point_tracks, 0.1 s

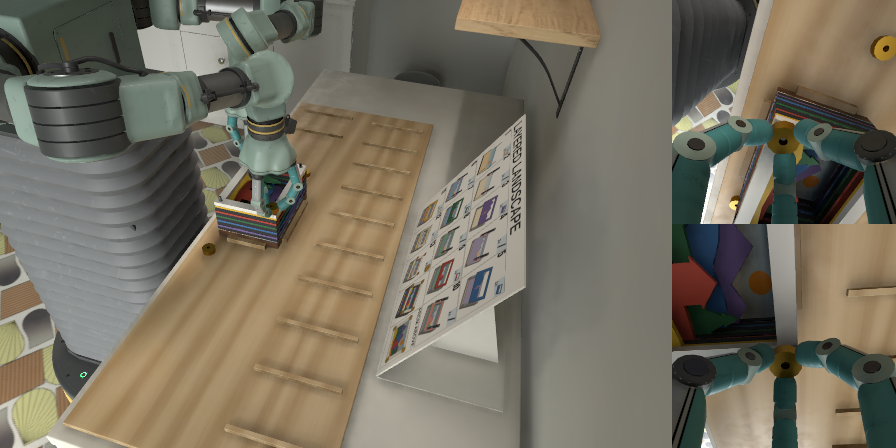R -118 -36 891, -4 75 65, 64 52 -56, 19, tips 0 -17 146, 17 8 146, -15 9 146. L -173 -155 1023, -3 75 66, 83 -34 43, 19, tips 0 17 146, 15 -9 146, -15 -8 146. Base. Camera 1499, 3 -75 -66
0: (266.5, 146.5, 0.813)
1: (264.1, 197.9, 0.902)
2: (276.2, 208.5, 0.880)
3: (0.000, -0.017, 0.146)
4: (0.017, 0.008, 0.146)
5: (-0.015, 0.009, 0.146)
10: (247.3, 96.0, 0.944)
11: (260.6, 146.3, 1.031)
12: (243.8, 151.5, 1.015)
13: (0.000, 0.017, 0.146)
14: (0.015, -0.009, 0.146)
15: (-0.015, -0.008, 0.146)
base: (0.000, 0.000, 0.000)

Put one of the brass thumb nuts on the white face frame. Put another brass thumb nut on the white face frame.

0: (267.4, 146.4, 0.814)
1: (271.7, 199.0, 0.901)
2: (269.9, 207.1, 0.883)
3: (0.000, -0.006, 0.141)
4: (0.004, 0.001, 0.139)
5: (-0.003, 0.000, 0.139)
10: (247.0, 95.9, 0.944)
11: (257.7, 149.6, 1.022)
12: (246.5, 148.6, 1.024)
13: (0.000, 0.007, 0.142)
14: (0.002, 0.000, 0.139)
15: (0.000, -0.003, 0.140)
